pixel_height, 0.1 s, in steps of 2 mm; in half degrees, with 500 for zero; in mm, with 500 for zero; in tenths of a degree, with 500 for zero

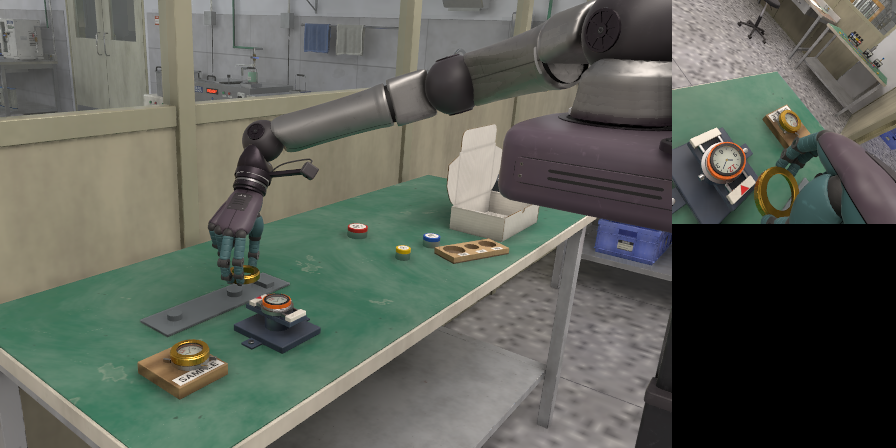R -146 403 958, 0 100 0, -31 0 -95, 49, tips 16 14 124, 24 78 125, 6 79 125, -10 42 56, -22 42 51. Base. Camera 1303, 1 31 95, 100 -4 0

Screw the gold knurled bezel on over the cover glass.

R257270453500475499485t503530493i498485497m500485496r500500500l501499500 B500500500
